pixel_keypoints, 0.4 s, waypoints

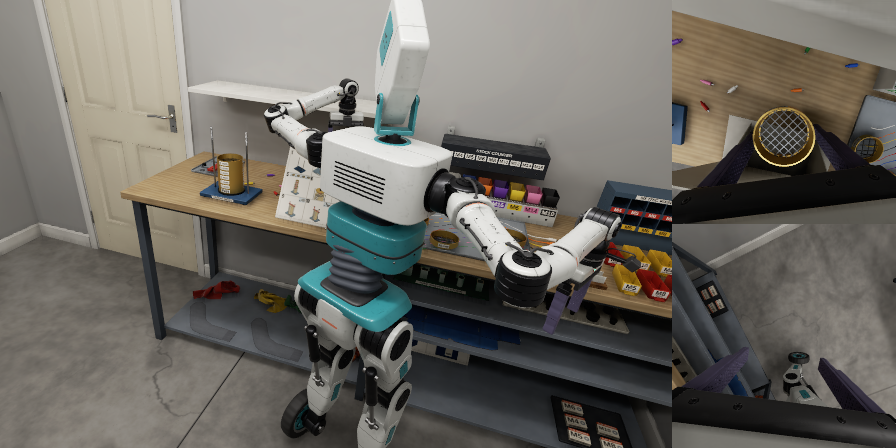R 558 228 1024, -7 88 46, -76 25 -60, 128. L 32 -288 1693, -7 88 46, 99 2 11, 104. Base. Camera 750, 7 -88 -46

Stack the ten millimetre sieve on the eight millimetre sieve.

R740576500 L471355537483397536457396536 B500500500
